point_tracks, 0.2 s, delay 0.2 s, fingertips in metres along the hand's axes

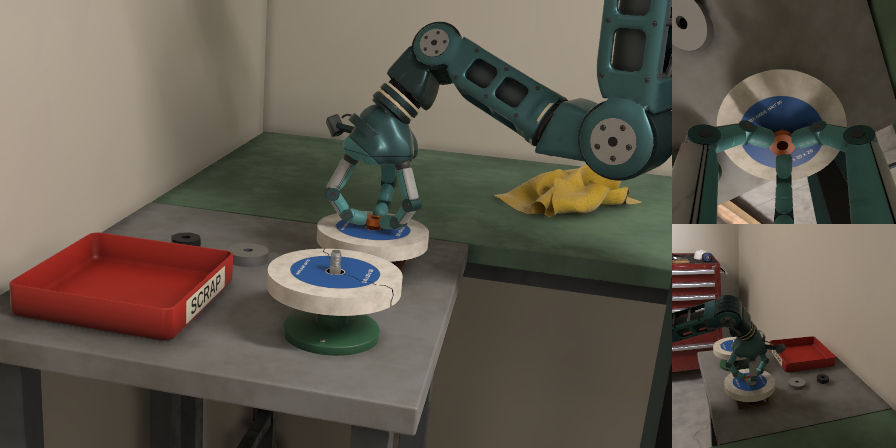R 53 2 1204, -6 95 31, 97 -2 23, 22, tips 0 -21 135, 16 9 135, -16 9 135. Base. Camera 434, 6 -95 -31
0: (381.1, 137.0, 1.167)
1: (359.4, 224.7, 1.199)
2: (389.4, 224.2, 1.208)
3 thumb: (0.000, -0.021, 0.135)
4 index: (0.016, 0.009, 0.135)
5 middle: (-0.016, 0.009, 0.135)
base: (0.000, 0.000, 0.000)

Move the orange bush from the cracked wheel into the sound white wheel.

0: (380.7, 141.6, 1.169)
1: (358.4, 229.1, 1.200)
2: (389.7, 228.5, 1.211)
3 thumb: (0.000, -0.022, 0.135)
4 index: (0.017, 0.009, 0.135)
5 middle: (-0.017, 0.010, 0.136)
